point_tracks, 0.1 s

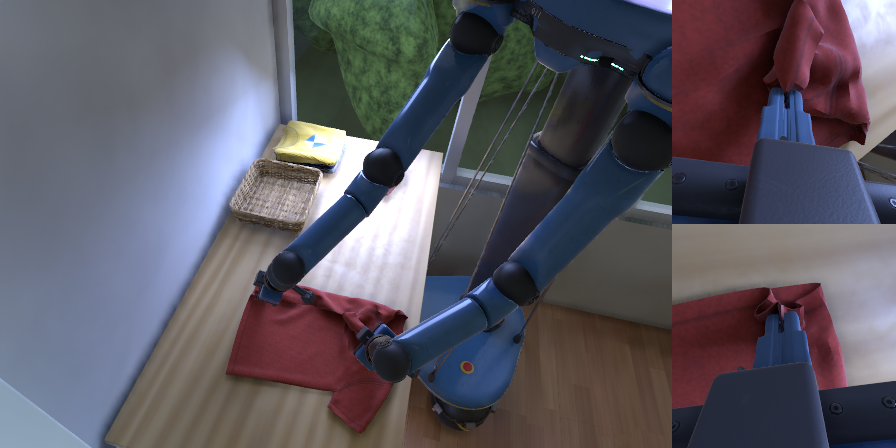R -187 182 1182, -37 38 85, 23 -85 48, 3. L 76 275 1099, -14 3 99, 69 -72 12, 3. Base. Camera 1036, 3 -66 -75
0: (275.5, 280.0, 1.080)
1: (262.3, 296.4, 1.177)
2: (264.9, 288.4, 1.188)
10: (377.9, 347.8, 0.980)
11: (369.3, 332.5, 1.100)
12: (363.1, 339.4, 1.097)
base: (0.000, 0.000, 0.000)

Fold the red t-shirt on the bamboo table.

0: (275.3, 280.2, 1.081)
1: (262.1, 297.0, 1.177)
2: (264.9, 288.3, 1.189)
10: (377.6, 349.5, 0.981)
11: (368.7, 334.6, 1.101)
12: (363.1, 340.6, 1.098)
